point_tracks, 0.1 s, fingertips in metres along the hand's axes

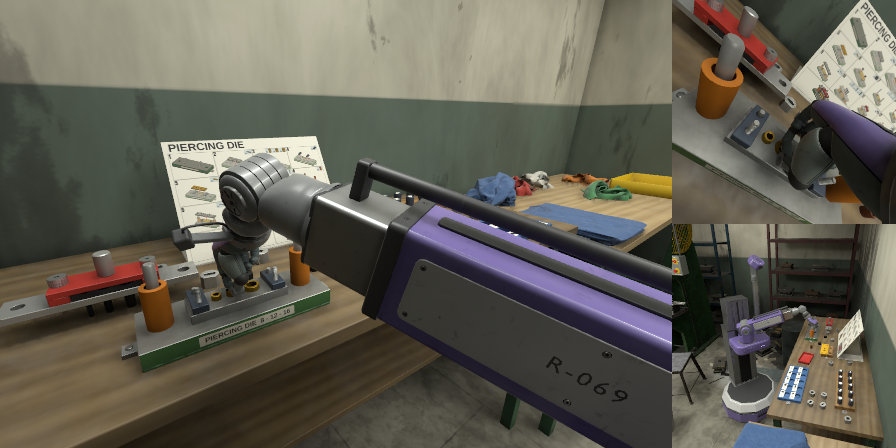R -170 115 520, -1 94 34, -55 -29 78, 0, tips 17 45 100, 20 53 99, 7 32 70, -8 28 64, -17 31 57. Base. Camera 323, 0 -95 -33
0: (224.3, 224.7, 0.478)
1: (234.4, 295.2, 0.512)
2: (230.8, 289.6, 0.528)
3 thumb: (0.017, 0.045, 0.100)
4 index: (0.020, 0.053, 0.099)
5 middle: (0.007, 0.032, 0.070)
6 ring: (-0.008, 0.028, 0.064)
7 little: (-0.017, 0.031, 0.057)
base: (0.000, 0.000, 0.000)

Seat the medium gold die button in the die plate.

0: (225.4, 227.7, 0.482)
1: (235.4, 298.2, 0.513)
2: (231.7, 292.6, 0.529)
3 thumb: (0.023, 0.069, 0.079)
4 index: (0.026, 0.029, 0.078)
6 ring: (-0.009, 0.029, 0.063)
7 little: (-0.016, 0.031, 0.057)
